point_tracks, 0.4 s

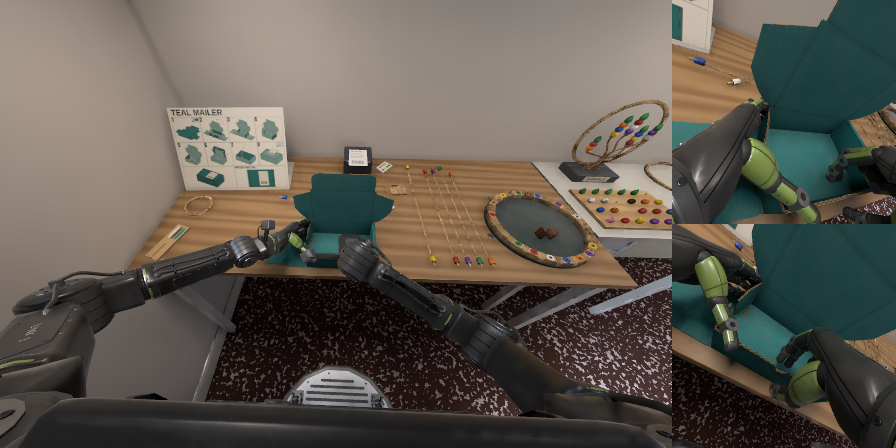R 22 108 654, -5 61 79, 5 -79 61, 31, tips 15 24 125, 23 70 125, 6 70 126, -10 40 66, -21 39 60. L -58 52 701, 87 33 36, 3 70 -71, 96, tips 25 35 108, 21 -127 110, 4 -126 112, -12 -126 109, -28 -117 93. Base. Head 2 50. Camera 1417, 0 -64 -77
0: (346.5, 236.6, 0.559)
1: (342.4, 267.8, 0.638)
2: (342.9, 252.3, 0.670)
3: (0.015, 0.024, 0.125)
4: (0.023, 0.070, 0.125)
5: (0.006, 0.070, 0.126)
6: (-0.010, 0.040, 0.066)
7: (-0.021, 0.039, 0.060)
10: (279.7, 227.2, 0.658)
11: (316.0, 254.5, 0.659)
12: (317.1, 226.4, 0.742)
13: (0.025, 0.035, 0.108)
14: (0.021, -0.127, 0.110)
15: (0.004, -0.126, 0.112)
16: (-0.012, -0.126, 0.109)
17: (-0.028, -0.117, 0.093)
base: (0.000, 0.000, 0.000)
head: (0.036, 0.874)

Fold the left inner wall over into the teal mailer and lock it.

0: (346.5, 236.5, 0.559)
1: (342.5, 265.7, 0.642)
2: (342.9, 253.9, 0.666)
3: (0.015, 0.030, 0.125)
4: (0.023, 0.066, 0.125)
5: (0.006, 0.063, 0.126)
10: (279.6, 228.8, 0.663)
11: (315.5, 256.0, 0.667)
12: (316.6, 227.5, 0.748)
13: (0.015, 0.032, 0.111)
14: (0.021, -0.126, 0.111)
17: (-0.028, -0.118, 0.092)
